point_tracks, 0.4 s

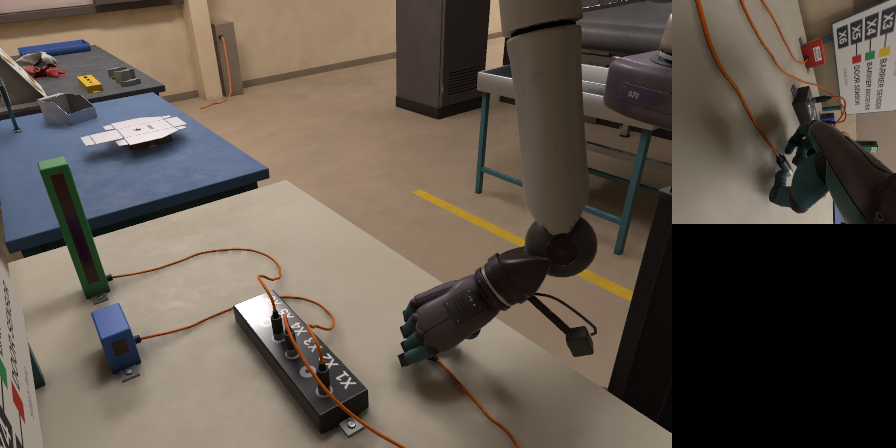R 123 177 704, -22 53 82, -86 29 -41, 15, tips 17 26 107, 17 68 108, 7 43 75, -10 40 66, -22 39 59. Base. Camera 501, -6 -88 -48
0: (460.0, 318.5, 0.605)
1: (433.4, 346.2, 0.711)
2: (413.6, 356.0, 0.697)
3: (0.017, 0.026, 0.107)
4: (0.017, 0.068, 0.108)
5: (0.007, 0.043, 0.075)
6: (-0.010, 0.040, 0.066)
7: (-0.022, 0.039, 0.059)
base: (0.000, 0.000, 0.000)

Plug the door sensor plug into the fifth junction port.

0: (459.4, 321.6, 0.609)
1: (432.7, 349.0, 0.714)
2: (413.7, 358.4, 0.700)
3: (0.017, 0.028, 0.107)
4: (0.017, 0.065, 0.108)
5: (0.007, 0.043, 0.074)
7: (-0.021, 0.039, 0.060)
